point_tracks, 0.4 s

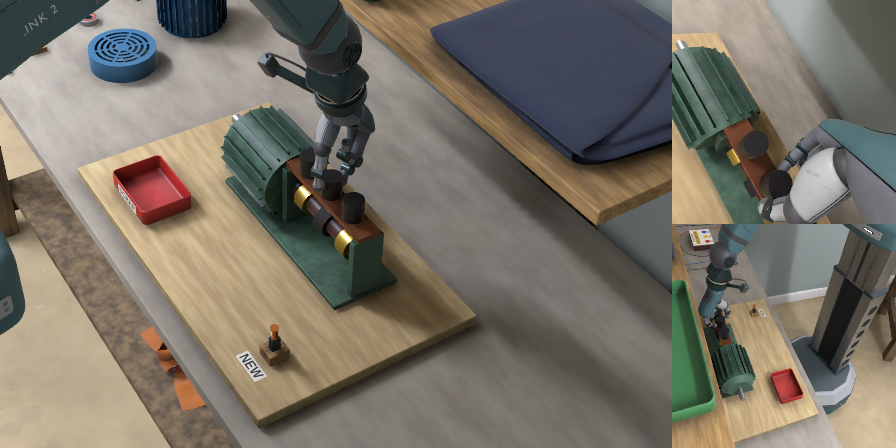R -5 -61 1484, -25 88 41, 59 -20 78, 22, tips 16 21 124, 15 72 125, 7 45 63. Camera 1979, 3 -73 -68
0: (355.0, 94.4, 1.435)
1: (322.0, 179.9, 1.467)
2: (340.7, 174.7, 1.501)
3: (0.016, 0.021, 0.124)
4: (0.015, 0.072, 0.125)
5: (0.007, 0.045, 0.063)

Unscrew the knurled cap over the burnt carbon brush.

0: (372.3, 120.3, 1.400)
1: (317.5, 176.0, 1.473)
2: (346.0, 181.1, 1.492)
3: (0.015, 0.021, 0.124)
5: (0.007, 0.044, 0.073)
